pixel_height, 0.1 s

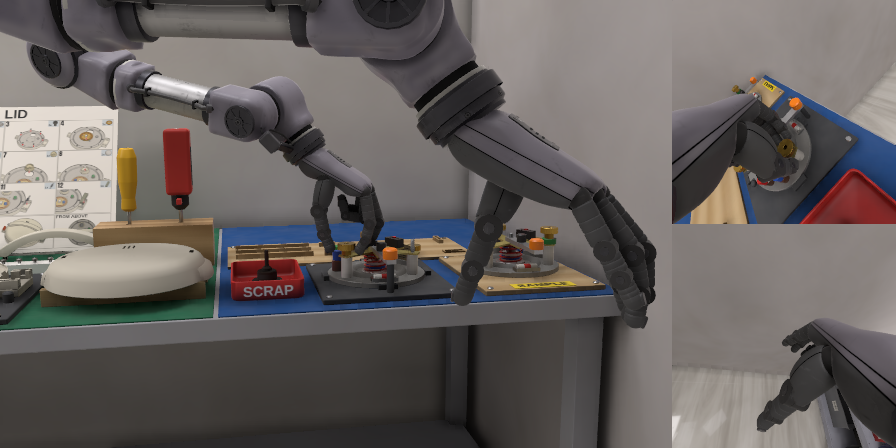R 151 140 492, 0 100 0, 95 0 -30, 96, tips 15 -12 123, 26 105 124, 5 106 125, -16 106 122, -40 102 103. L 11 196 972, -1 100 0, -99 -1 13, 28, tips 15 -25 125, 22 -68 125, 5 -69 126, -11 -40 65, -27 -37 59. Base. Camera 253, 0 17 99, 100 1 0

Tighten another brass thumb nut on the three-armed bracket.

R543294113 L345242058501445498499t500500500i500500500m500500500r500500501l500500499
